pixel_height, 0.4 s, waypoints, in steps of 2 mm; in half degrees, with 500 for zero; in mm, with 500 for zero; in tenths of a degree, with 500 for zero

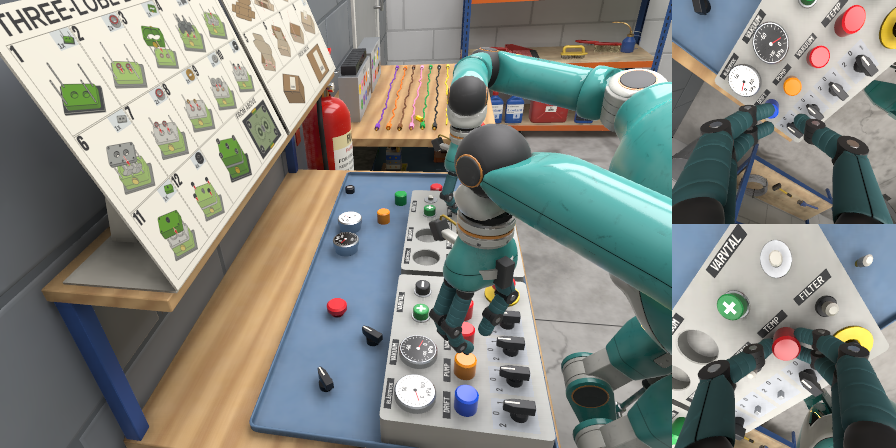R 224 531 872, 1 100 1, 78 -2 62, 19, tips 0 -18 144, 12 19 145, -12 18 146. L 137 448 428, 0 100 0, 89 0 45, 21, tips 0 20 145, 12 -18 147, -12 -19 147. Base. Camera 1435, -4 54 84, 100 8 0

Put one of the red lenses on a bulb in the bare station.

R460197459500499501508t500497500i500503500m500504500 L472330494500500500499t500500500i500500500m500500500 B499500500
